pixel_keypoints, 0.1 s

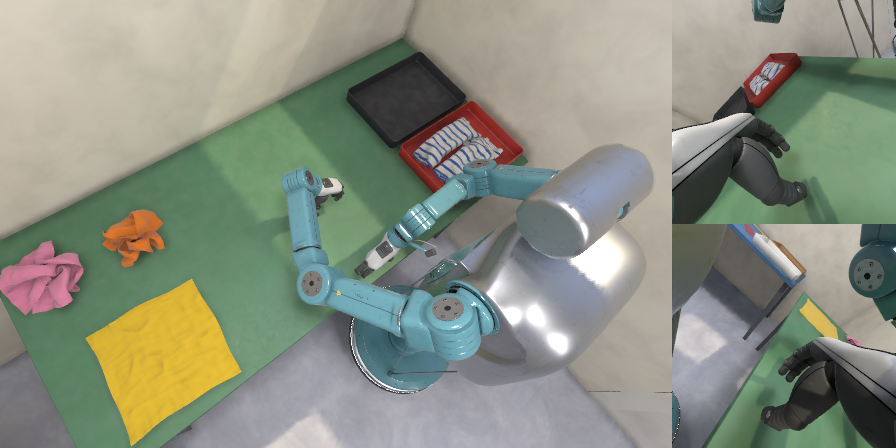R 108 129 1128, -13 39 91, -82 47 -32, 50, tips 15 14 124, 21 80 125, 4 79 125. L -28 -70 1195, -13 39 91, -82 47 -31, 50, tips 15 -14 124, 21 -79 126, 4 -79 125. Base. Camera 1939, 13 -39 -91

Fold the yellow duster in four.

R544544500546553501524573499t500500500i500500500m500501500 L494438500479475499500457501t500500500i500500500m500500500 B501520500
